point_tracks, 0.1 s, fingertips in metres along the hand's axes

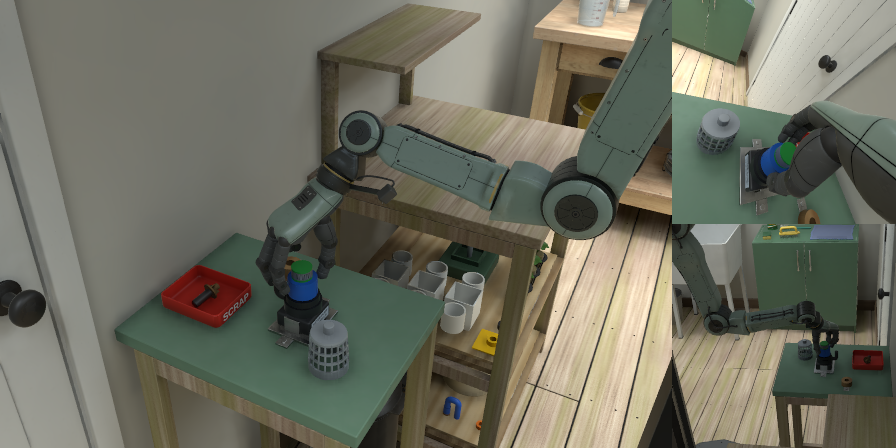R -58 88 1114, -1 84 54, -89 24 -39, 55, tips 19 19 149, 30 93 150, 8 93 150, -13 48 79. Camera 772, 1 -85 -53
0: (299.7, 214.9, 1.049)
1: (320.9, 269.2, 1.128)
2: (280.6, 281.0, 1.099)
3 thumb: (0.019, 0.019, 0.149)
4 index: (0.030, 0.093, 0.150)
5 middle: (0.008, 0.093, 0.150)
6 ring: (-0.013, 0.048, 0.079)

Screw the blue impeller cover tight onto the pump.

0: (299.3, 215.0, 1.049)
1: (316.8, 265.6, 1.136)
2: (284.6, 284.8, 1.091)
4 index: (0.031, 0.094, 0.150)
5 middle: (0.008, 0.094, 0.150)
6 ring: (-0.013, 0.049, 0.079)
